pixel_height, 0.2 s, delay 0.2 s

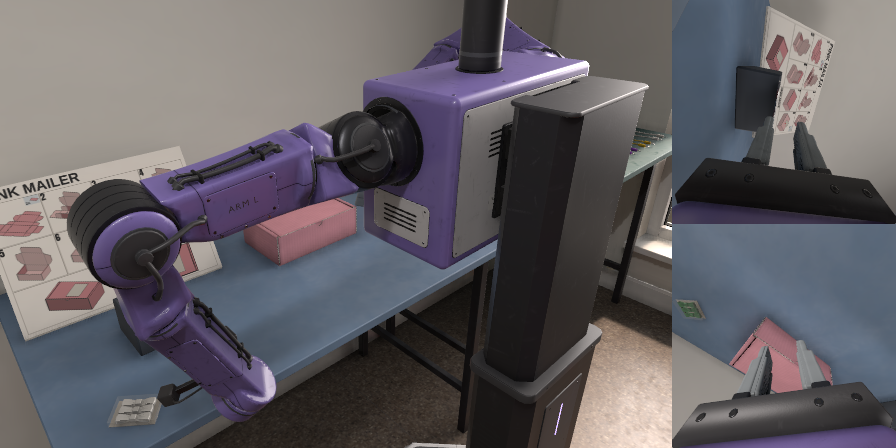R 45 503 1120, -22 94 27, -3 27 -96, 36. L -285 559 728, -64 0 77, -1 -100 0, 30. Base. Camera 650, -1 46 89, 100 3 0

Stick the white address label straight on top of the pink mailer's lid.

R361194147 L181328075500499500500 B500500500
